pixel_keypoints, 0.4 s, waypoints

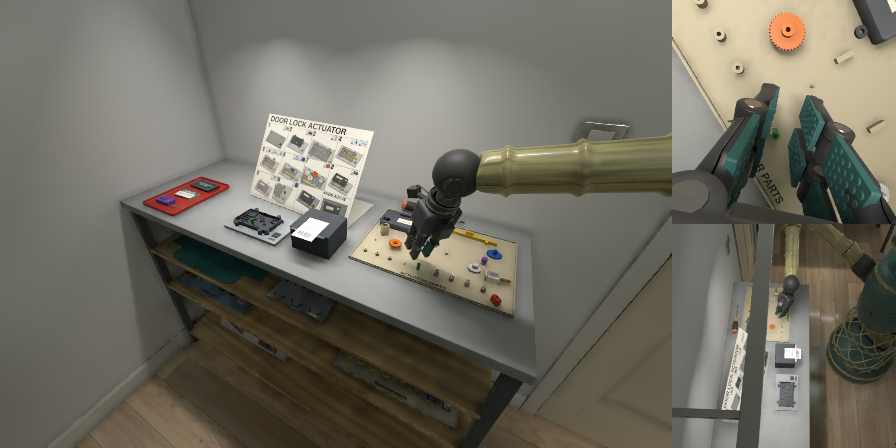R 201 54 681, -8 63 78, 96 -16 22, 21. Base. Camera 489, 0 -83 -55

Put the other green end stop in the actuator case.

R596500527
